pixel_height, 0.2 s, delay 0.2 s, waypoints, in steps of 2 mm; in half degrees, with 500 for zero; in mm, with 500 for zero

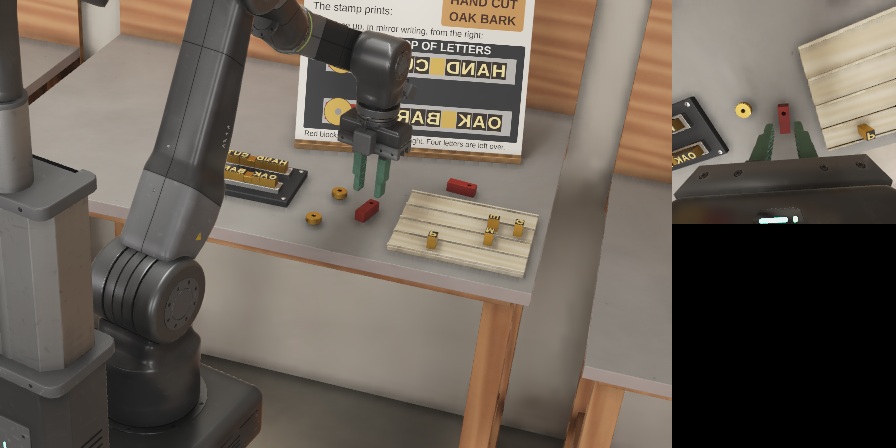R 120 893 1611, -1 100 0, 86 1 -52, 28. Camera 1800, 4 52 86, 100 -7 0

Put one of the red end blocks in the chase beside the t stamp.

R368193446500501500500
